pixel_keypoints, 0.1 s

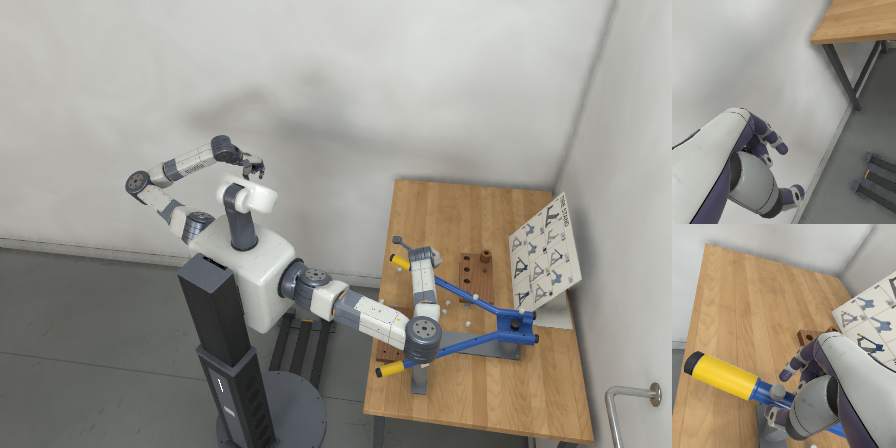R 288 148 1940, -15 57 81, 63 -57 52, 17, tips 15 24 124, 15 69 125, 6 42 69, -10 40 61, -22 39 55. L -306 -168 2113, 2 72 70, -68 52 -52, 24, tips 15 -19 124, 15 -74 125, 6 -43 74, -10 -40 66, -21 -39 60. Base. Camera 2425, -3 -72 -70

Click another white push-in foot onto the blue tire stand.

R591535500580565501583558498t500501500i500499500m500501504r500500501l501500502 L415394500413437499424427501t500500500i499500501m500500499r500500500l500500500 B500500500
